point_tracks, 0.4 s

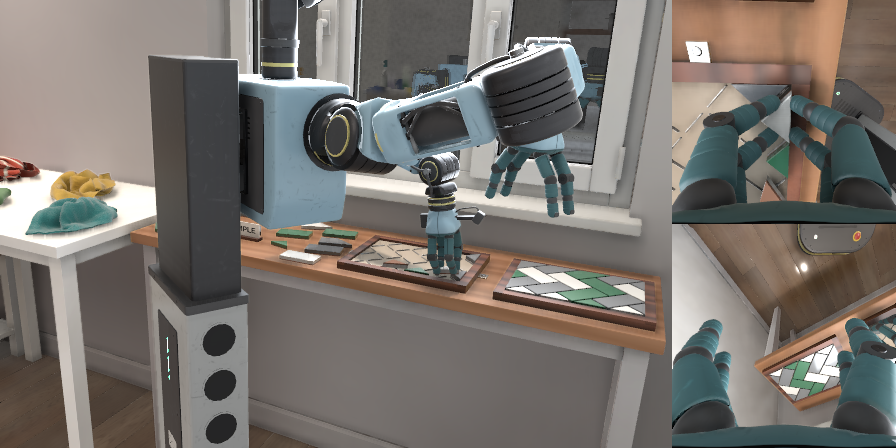R 316 -42 996, -3 96 28, -53 -26 81, 112, tips 19 -66 131, 19 66 131, -19 66 131, -19 -66 131. L 245 96 1340, 11 97 21, -43 24 -87, 7, tips 19 12 130, 19 -11 131, -19 -13 131, -19 12 131. Base. Camera 506, 3 -96 -28
0: (536.2, 124.2, 0.962)
1: (560.3, 206.7, 0.943)
2: (497.2, 189.0, 1.049)
3: (0.019, -0.066, 0.131)
4: (0.019, 0.066, 0.131)
5: (-0.019, 0.066, 0.131)
6: (-0.019, -0.066, 0.131)
10: (441.5, 213.5, 1.314)
11: (444.0, 268.1, 1.328)
12: (447.3, 264.4, 1.352)
13: (0.019, 0.012, 0.130)
14: (0.019, -0.011, 0.131)
15: (-0.019, -0.013, 0.131)
16: (-0.019, 0.012, 0.131)
base: (0.000, 0.000, 0.000)

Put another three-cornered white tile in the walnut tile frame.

0: (536.1, 124.2, 0.962)
1: (560.2, 206.7, 0.943)
2: (497.2, 189.0, 1.049)
10: (441.4, 216.0, 1.316)
11: (444.4, 270.0, 1.333)
12: (446.8, 267.3, 1.351)
13: (0.019, 0.013, 0.130)
14: (0.019, -0.010, 0.131)
15: (-0.019, -0.012, 0.131)
16: (-0.019, 0.013, 0.131)
